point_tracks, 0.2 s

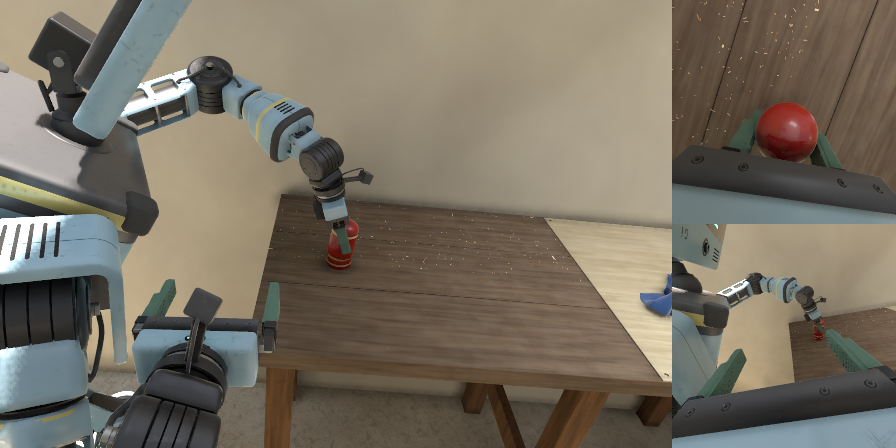R -133 80 549, -1 -45 89, 100 3 2, 110. L 18 37 1083, 23 81 53, 12 52 -85, 58. Base. Camera 647, 10 -85 -51
0: (193.0, 367.3, 0.442)
1: (163.6, 290.8, 0.548)
2: (276.4, 294.0, 0.551)
10: (330.5, 194.5, 1.019)
11: (345.0, 248.7, 1.050)
12: (340.6, 230.0, 1.116)
base: (0.000, 0.000, 0.000)

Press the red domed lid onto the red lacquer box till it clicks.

0: (192.9, 367.2, 0.442)
1: (163.5, 290.8, 0.548)
2: (276.4, 293.9, 0.551)
10: (327.4, 194.7, 1.019)
11: (342.7, 247.3, 1.054)
12: (339.0, 230.9, 1.112)
